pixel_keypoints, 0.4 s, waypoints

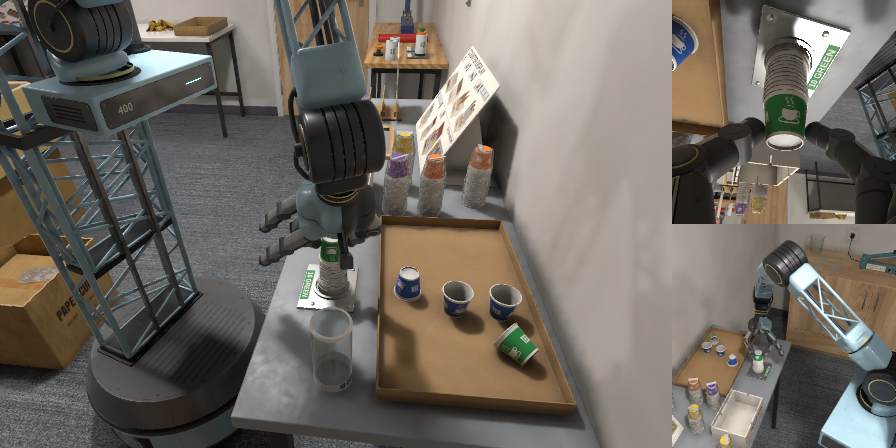R -4 26 700, -3 42 91, -100 7 -7, 37, tips 0 -30 176, 30 116 164, 0 30 178, -30 115 164. Base. Camera 1387, -2 -82 -58

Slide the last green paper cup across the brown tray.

R499470495515515496478520495t500494500i500506495m500504500r500507495 B500500500
